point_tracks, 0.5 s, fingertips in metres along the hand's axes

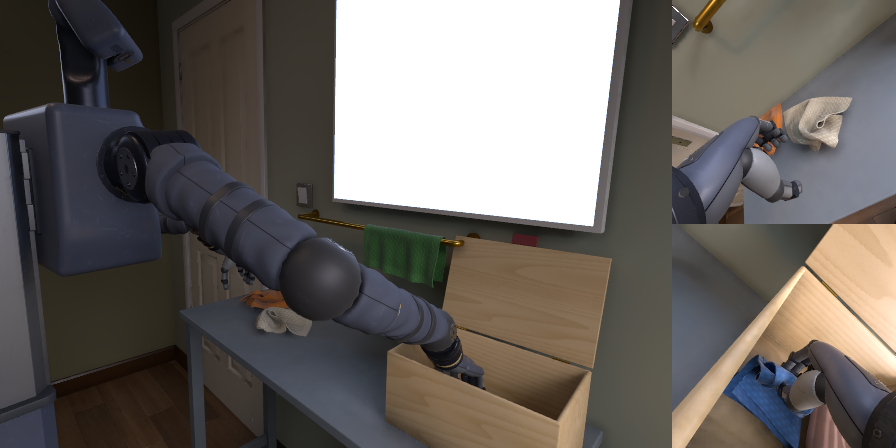R 231 362 777, -1 99 15, 70 -10 70, 2, tips 14 42 122, 21 60 124, 4 59 124, -13 56 122, -28 58 109. L -298 180 1170, -1 99 15, -74 10 -67, 62, tips 15 -8 125, 21 -85 125, 4 -85 126, -13 -86 122, -27 -85 110. Camera 506, 1 -99 -15
0: (452.4, 346.0, 0.758)
1: (446.4, 404.0, 0.769)
2: (451.8, 399.3, 0.784)
3 thumb: (0.014, 0.042, 0.122)
4 index: (0.021, 0.060, 0.124)
5 middle: (0.004, 0.059, 0.124)
6 ring: (-0.013, 0.056, 0.122)
7 little: (-0.028, 0.058, 0.109)
10: (236.2, 243.5, 1.151)
11: (224.8, 284.8, 1.142)
12: (249.2, 279.4, 1.197)
13 thumb: (0.015, -0.008, 0.125)
14 index: (0.021, -0.085, 0.125)
15 middle: (0.004, -0.085, 0.126)
16 ring: (-0.013, -0.086, 0.122)
17 little: (-0.027, -0.085, 0.110)

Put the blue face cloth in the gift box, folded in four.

0: (454.8, 340.2, 0.758)
1: (449.2, 397.6, 0.771)
2: (454.0, 393.3, 0.785)
3 thumb: (0.017, 0.054, 0.117)
4 index: (0.020, 0.052, 0.123)
5 middle: (0.004, 0.057, 0.123)
7 little: (-0.028, 0.057, 0.109)
10: (236.3, 243.5, 1.151)
11: (224.9, 284.8, 1.142)
12: (249.3, 279.4, 1.197)
13 thumb: (0.015, -0.009, 0.124)
17 little: (-0.028, -0.089, 0.109)
